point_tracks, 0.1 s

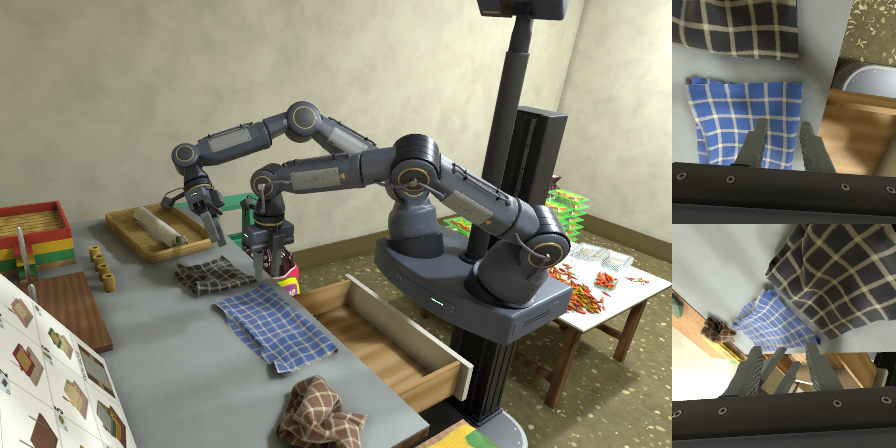R -283 37 1132, 40 88 -25, 9 23 97, 45. L -161 114 1102, -8 92 37, 78 -17 60, 34. Base. Camera 1390, 7 -92 -39
0: (200.2, 194.9, 1.161)
1: (212.4, 235.5, 1.101)
2: (221.3, 240.9, 1.163)
10: (267.7, 224.3, 1.058)
11: (276.0, 269.1, 1.119)
12: (256.0, 274.5, 1.086)
base: (0.000, 0.000, 0.000)

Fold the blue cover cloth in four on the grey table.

0: (198.6, 196.1, 1.168)
1: (212.3, 234.8, 1.105)
2: (220.6, 241.2, 1.167)
10: (264.5, 225.2, 1.080)
11: (272.5, 268.9, 1.142)
12: (252.8, 274.1, 1.109)
